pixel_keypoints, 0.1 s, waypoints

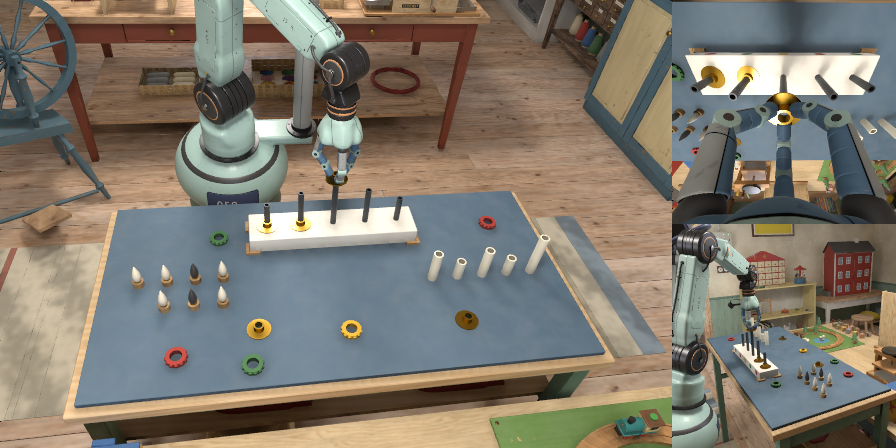R 3 -112 1149, -5 73 68, 93 29 -23, 16, tips 0 -16 146, 14 8 146, -14 8 146. Base. Camera 913, 6 -72 -69

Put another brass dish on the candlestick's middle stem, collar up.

R503358505495424504505429507t500509496i488493494m512494494 B500500500
